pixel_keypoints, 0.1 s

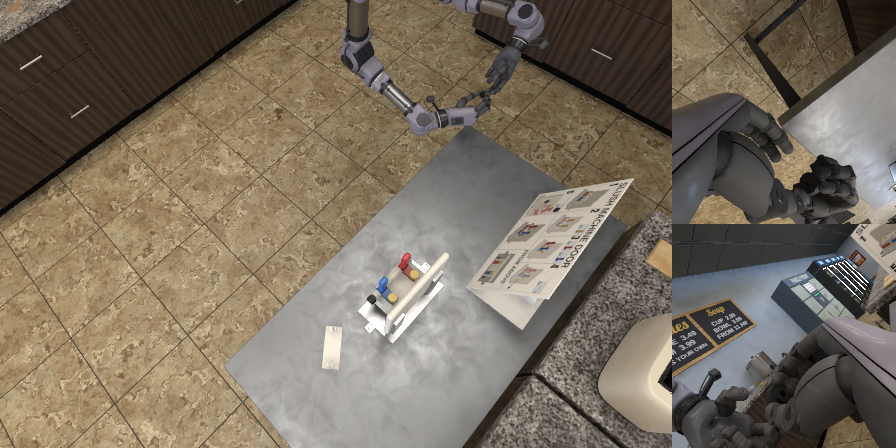R 495 -436 1299, 69 -69 22, 67 48 -56, 17, tips 15 30 124, 22 63 125, 5 62 125, -12 43 55, -28 40 51. L 540 -479 1316, -69 68 -26, -11 -45 -89, 38, tips 15 -20 125, 23 -73 125, 5 -73 125, -11 -40 66, -27 -38 60. Base. Camera 2010, -7 -42 -91

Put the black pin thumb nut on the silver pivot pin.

R622341500641306497646309503t502513496i499491497m500495498r500500500l500500500 L674262500657280496653303503t500500500i500500500m500500500r500500501l500499500 B500494500
